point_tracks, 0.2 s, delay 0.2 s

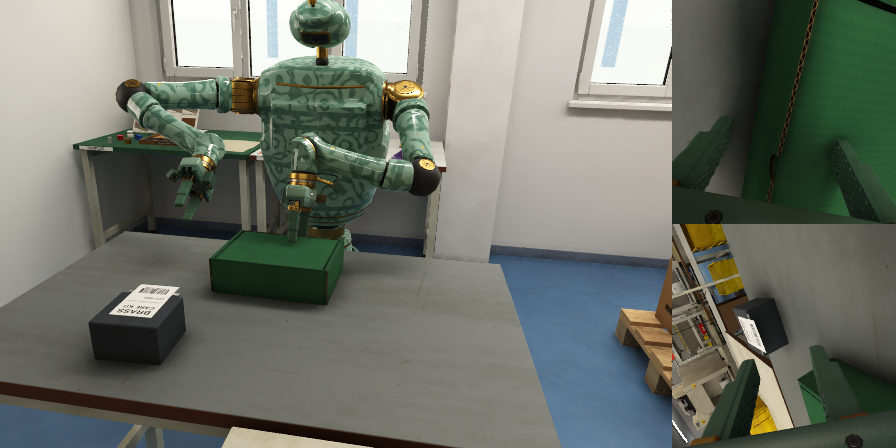R -357 -35 1162, -12 77 -63, 12 64 76, 42. L -93 32 1191, -10 100 1, -20 -1 -98, 79. Base. Camera 1296, 2 -94 -34
0: (198.0, 172.4, 1.238)
1: (178.5, 199.3, 1.139)
2: (187.7, 216.8, 1.186)
10: (301.4, 186.6, 1.191)
11: (290.7, 236.3, 1.143)
12: (301.9, 235.8, 1.240)
base: (0.000, 0.000, 0.000)

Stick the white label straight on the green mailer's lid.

0: (195.4, 174.7, 1.218)
1: (175.7, 203.4, 1.120)
2: (183.5, 220.4, 1.169)
10: (308.2, 174.4, 1.151)
11: (300.9, 226.2, 1.134)
12: (306.8, 224.9, 1.185)
